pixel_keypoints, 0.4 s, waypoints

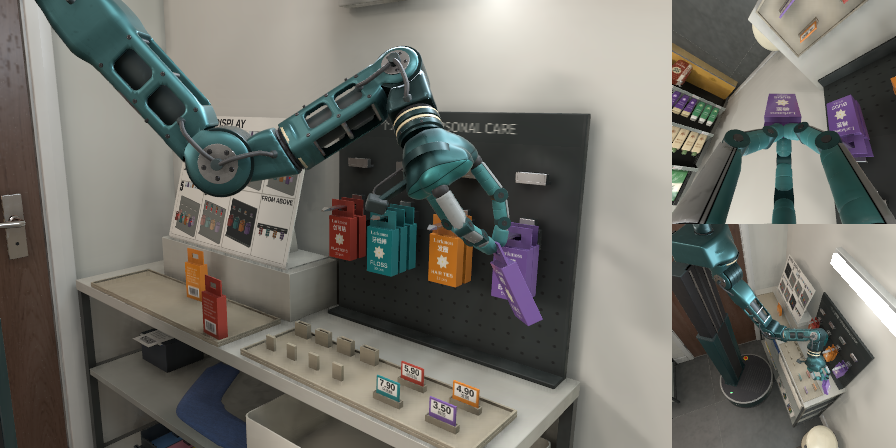R 193 21 713, 57 81 10, 39 -38 84, 0, tips 0 -8 152, 6 4 152, -9 5 154. Base. Camera 427, 0 -98 -21

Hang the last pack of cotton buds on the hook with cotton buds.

R641386511657522534653517531t500508496i489494493m515491491
